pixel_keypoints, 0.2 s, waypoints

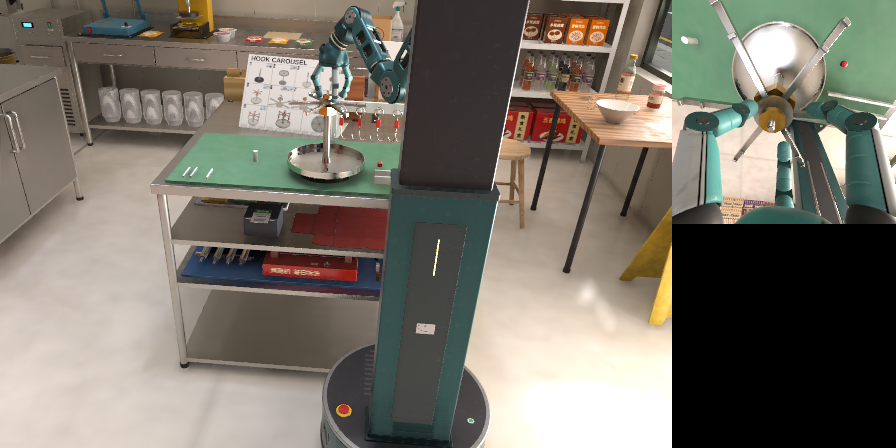R -11 -407 1703, -4 87 49, 92 22 -32, 64, tips 0 -44 154, 33 19 152, -33 19 152. Base. Camera 1558, 4 -87 -49

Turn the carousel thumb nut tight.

R495248499484303499505309501t500504499i500500500m500500500
